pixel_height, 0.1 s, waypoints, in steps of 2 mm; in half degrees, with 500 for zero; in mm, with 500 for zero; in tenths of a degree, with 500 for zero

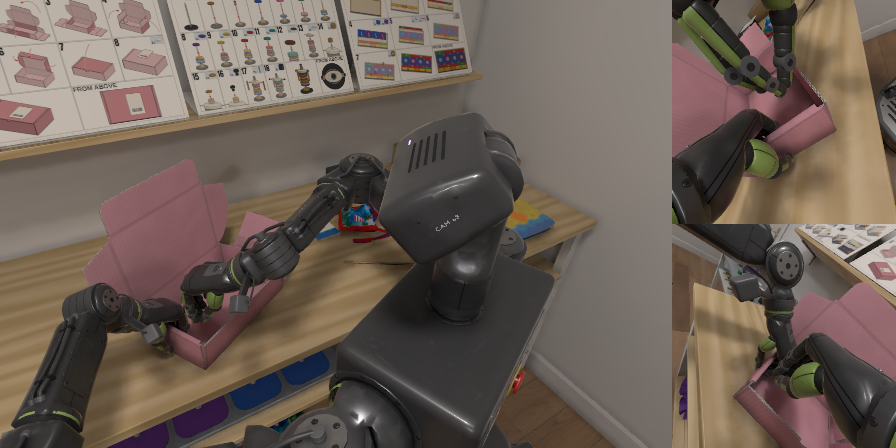R -243 599 554, -26 96 4, -95 -27 18, 0, tips 14 41 124, 21 51 125, 4 50 125, -12 51 122, -28 53 110. L -312 691 561, 0 100 1, -45 1 -89, 6, tips 15 -37 123, 20 -58 124, 4 -58 125, -12 -59 121, -28 -59 109. Base. Camera 1466, 1 57 82, 100 -2 0

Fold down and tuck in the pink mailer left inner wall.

R196320431499500500500t501503499i500497499m500499500r500500500l500501500 L172344387500500500494t502495498i500503499m500503499r500501500l500500500 B500500500
